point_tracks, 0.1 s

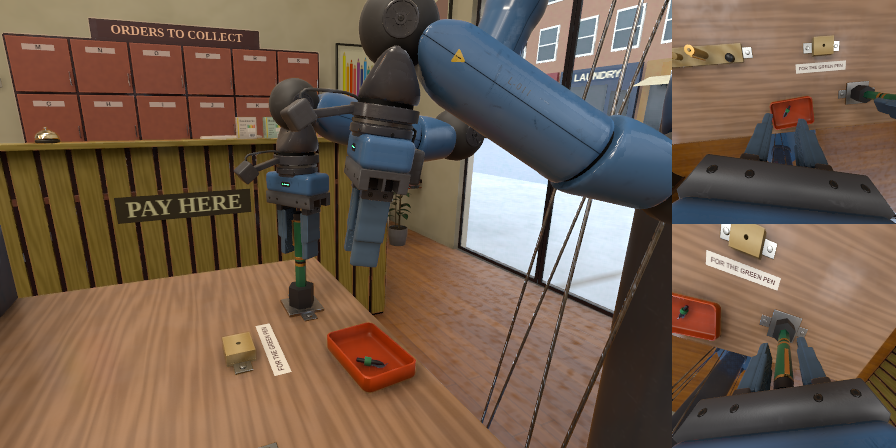R -60 38 629, 1 97 26, -78 -16 60, 37. L 28 26 425, -14 95 28, -12 -29 95, 33. Base. Camera 309, -1 -97 -26
0: (296.0, 173.4, 0.597)
1: (311.3, 249.9, 0.612)
2: (286.3, 243.1, 0.646)
10: (378.8, 137.1, 0.392)
11: (356.1, 238.7, 0.450)
12: (364.6, 255.5, 0.400)
base: (0.000, 0.000, 0.000)

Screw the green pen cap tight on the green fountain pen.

0: (295.9, 173.0, 0.597)
1: (315.0, 247.1, 0.623)
2: (281.9, 245.1, 0.634)
10: (378.8, 137.2, 0.392)
11: (356.1, 238.9, 0.450)
12: (364.6, 255.7, 0.400)
